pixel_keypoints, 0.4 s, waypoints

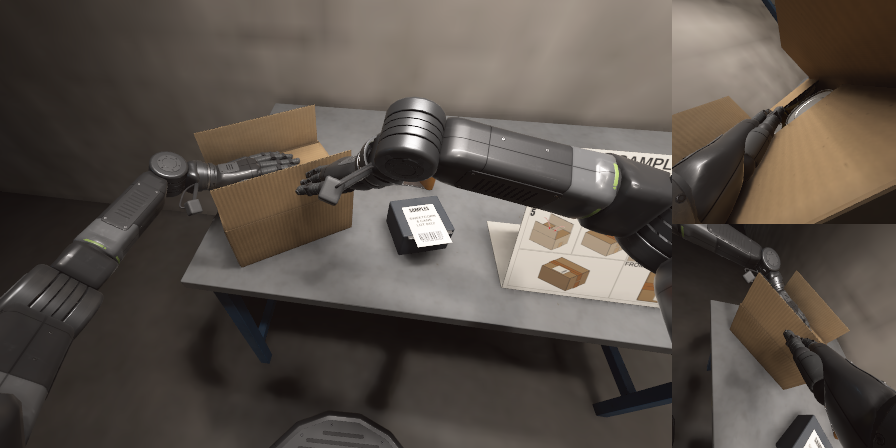R 10 -16 533, 3 66 75, -64 -56 52, 28, tips 55 104 74, 26 141 101, 5 154 102, -17 142 101, -40 123 85. L -165 -73 747, 44 40 81, -79 60 13, 29, tips 55 -104 75, 27 -144 97, 4 -153 102, -18 -145 97, -40 -123 85. Base. Head 5 47. Camera 598, 0 -64 -77

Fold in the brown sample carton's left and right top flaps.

R501399510514495506494469511t501500500i500502497m500500500r500503495l500500500 L398415503426463501439448503t500500500i500501501m500500499r501499500l500500500 B500500500
